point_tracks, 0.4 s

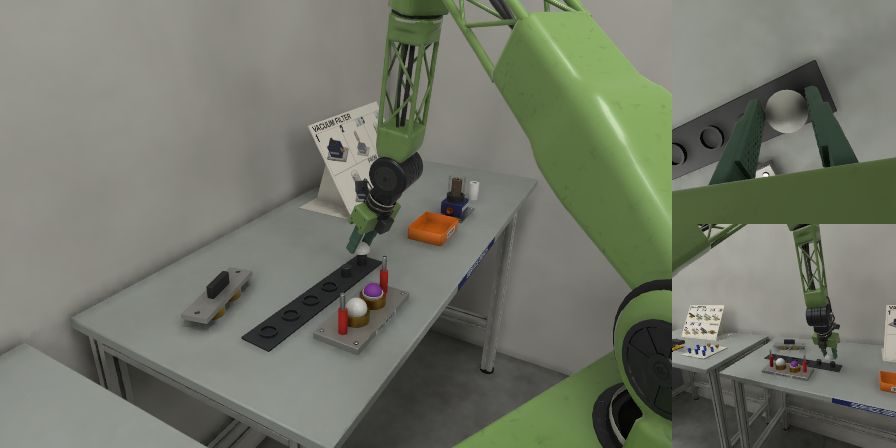R 53 54 1228, -30 68 66, 73 -29 62, 42. Camera 611, 0 -91 -41
0: (374.8, 210.6, 1.148)
1: (347.8, 249.9, 1.209)
2: (366.1, 241.7, 1.247)

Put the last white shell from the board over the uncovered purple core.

0: (366.9, 214.3, 1.063)
1: (338.3, 257.0, 1.120)
2: (356.8, 248.0, 1.160)
